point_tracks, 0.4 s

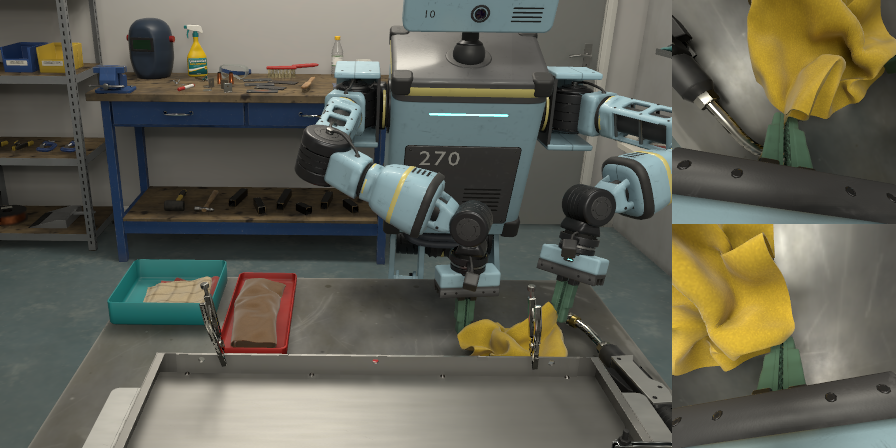R 240 195 1285, -1 94 34, -99 3 -10, 2. L 412 167 1257, -21 97 14, -72 -25 65, 4. Base. Camera 659, 1 -93 -36
0: (466.7, 267.9, 1.244)
1: (467.6, 326.0, 1.286)
2: (456.3, 326.5, 1.284)
10: (574.8, 251.1, 1.240)
11: (552.0, 311.4, 1.265)
12: (564.0, 315.7, 1.249)
base: (0.000, 0.000, 0.000)

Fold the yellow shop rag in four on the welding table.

0: (463.7, 259.8, 1.242)
1: (465.3, 318.2, 1.284)
2: (452.5, 318.7, 1.281)
10: (572.8, 246.1, 1.236)
11: (549.3, 306.5, 1.262)
12: (562.6, 311.2, 1.245)
